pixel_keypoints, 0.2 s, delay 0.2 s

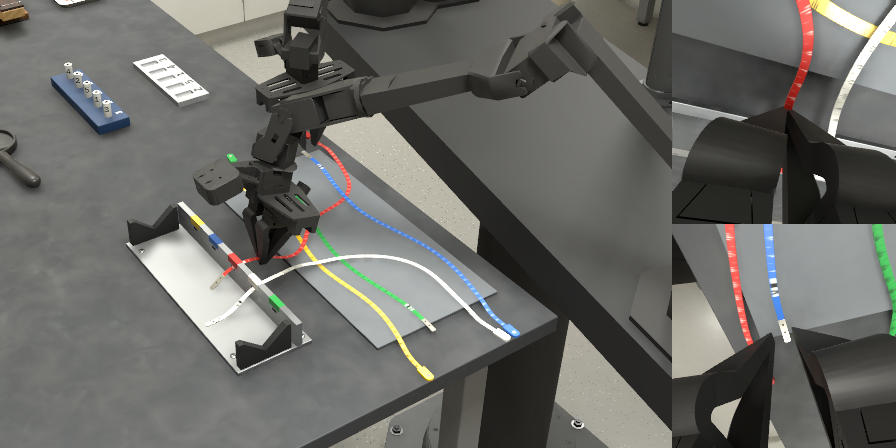R -43 -128 1577, -1 80 59, -82 33 -46, 16. L -95 43 1359, -21 86 46, 56 49 -66, 0. Camera 859, 1 -81 -59

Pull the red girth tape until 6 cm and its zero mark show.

R470266500481367500461378500 L445426499432553499424542499
